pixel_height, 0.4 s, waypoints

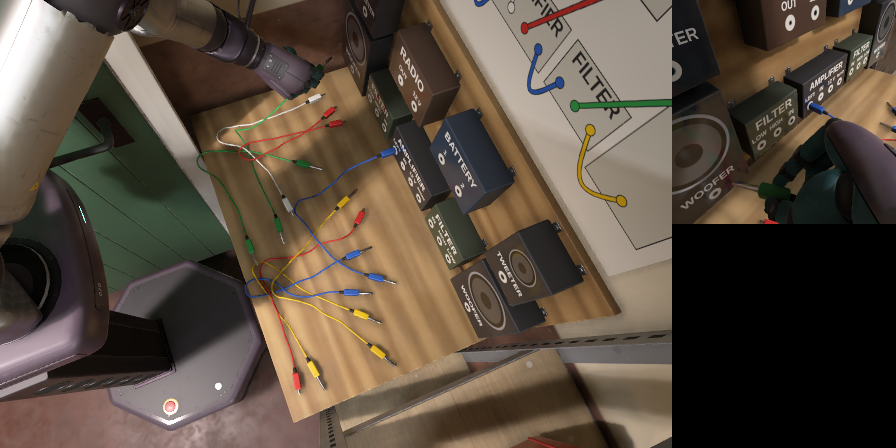R -15 714 548, 43 77 48, 74 0 -67, 2, tips 16 33 124, 16 56 126, 7 45 63, -10 43 56, -22 42 51. Base. Camera 892, 4 95 30, 100 -4 0

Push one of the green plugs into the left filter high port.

R329104162499539501498t503510497i502490497m500500500r500500500l500500500 B500500500
